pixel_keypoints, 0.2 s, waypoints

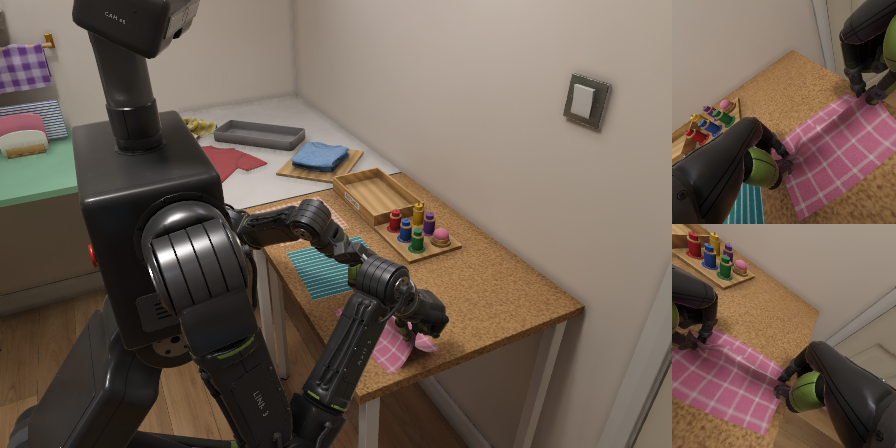R 140 204 956, -7 79 61, 86 -26 44, 0, tips 16 39 124, 17 53 125, 6 45 63, -10 43 56, -22 42 51. L 65 155 1083, 6 91 40, -92 21 -34, 0, tips 16 -40 123, 16 -55 124, 6 -45 63, -10 -43 56, -22 -42 51. Base. Camera 731, -1 -85 -52

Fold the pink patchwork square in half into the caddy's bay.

R584589492567661493578654495t503527488i505474486m500500500r500500500l500500500 L532516492529596492538594491t502477489i504521489m500501500r499500499l500500500 B500500500
